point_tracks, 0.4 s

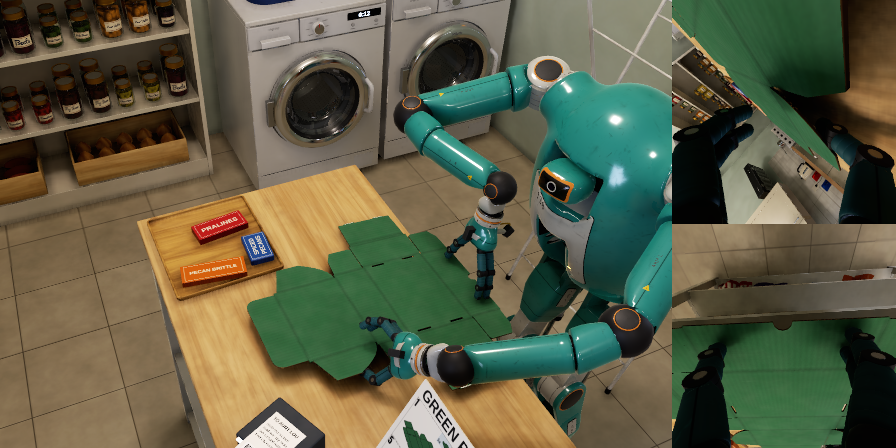R 302 112 1666, -22 81 55, 40 58 -70, 126, tips 0 -75 146, 12 74 147, -12 72 147. L 60 253 1463, -67 -1 74, -21 96 -17, 69, tips 0 44 145, 12 -42 146, -12 -42 146. Base. Camera 2044, 0 -76 -65
0: (481.6, 229.8, 1.600)
1: (448.6, 252.0, 1.717)
2: (481.9, 291.8, 1.614)
3: (0.000, -0.075, 0.146)
4: (0.012, 0.074, 0.147)
5: (-0.012, 0.072, 0.147)
10: (408.4, 355.5, 1.375)
11: (359.9, 368.5, 1.456)
12: (368.8, 325.0, 1.471)
13: (0.000, 0.044, 0.145)
14: (0.012, -0.042, 0.146)
15: (-0.012, -0.042, 0.146)
base: (0.000, 0.000, 0.000)

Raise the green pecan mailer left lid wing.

0: (473.6, 227.5, 1.592)
1: (426.1, 250.6, 1.681)
2: (460.7, 289.4, 1.577)
4: (0.012, 0.073, 0.146)
5: (-0.012, 0.074, 0.147)
10: (401.9, 362.2, 1.374)
11: (357.1, 357.9, 1.463)
12: (363.0, 336.1, 1.467)
13: (0.000, 0.014, 0.139)
14: (0.012, -0.021, 0.143)
15: (-0.012, -0.021, 0.143)
